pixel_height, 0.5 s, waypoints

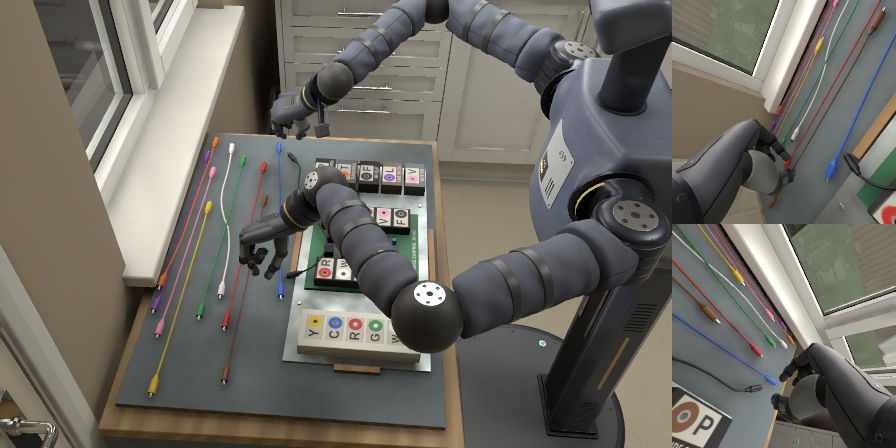R -97 888 1158, 3 93 37, -100 0 8, 10, tips 15 29 125, 16 65 126, 6 44 74, -10 40 66, -21 39 60. L -130 887 752, -12 93 -35, 95 0 -32, 2, tips 15 -34 124, 16 -59 125, 7 -44 73, -10 -40 65, -21 -39 59. Base. Camera 977, 0 71 70, 100 -1 0

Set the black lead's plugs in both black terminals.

Rt500500500i500500500m500500500r500500499l500500499 L275262088499565501505t500503501i500496501m500500501r500500501l500500501 B500500500
